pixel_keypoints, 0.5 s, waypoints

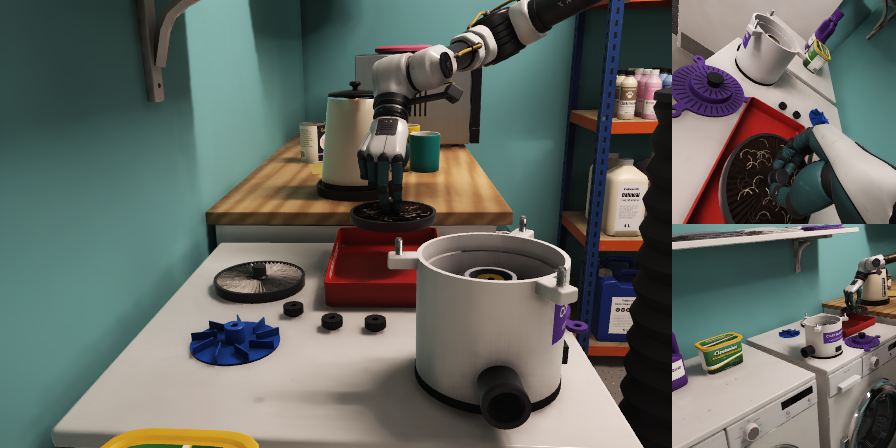R 96 -38 976, 3 96 28, -27 28 -92, 14, tips 15 30 124, 24 59 125, 5 61 125, -10 43 56, -22 42 51. Base. Camera 354, -3 -96 -28

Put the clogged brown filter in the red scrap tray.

R556382521557484514554488527t502517495i498493497m500492496r500500500l501499501 B500500500
